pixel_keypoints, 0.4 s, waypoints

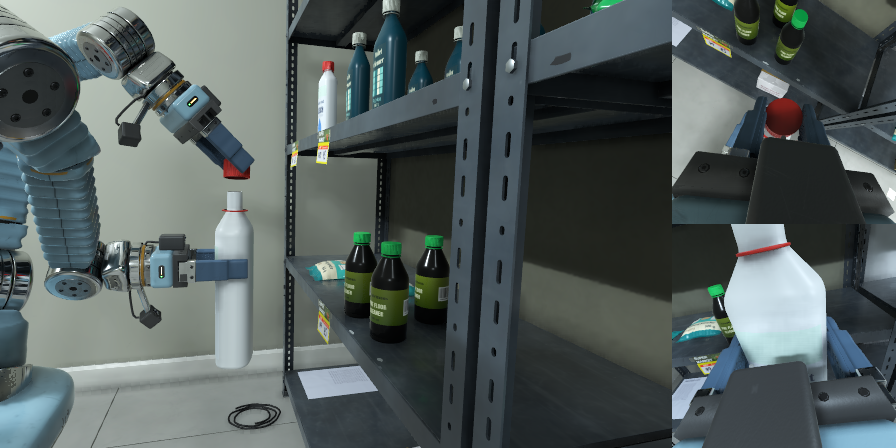R -157 62 668, 96 0 30, 29 11 -95, 83. L -154 -94 654, 63 67 40, 55 -2 -83, 38. Camera 307, 2 -99 -11

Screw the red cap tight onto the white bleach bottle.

R320559500399546493403563507 L340324502403412527398415478
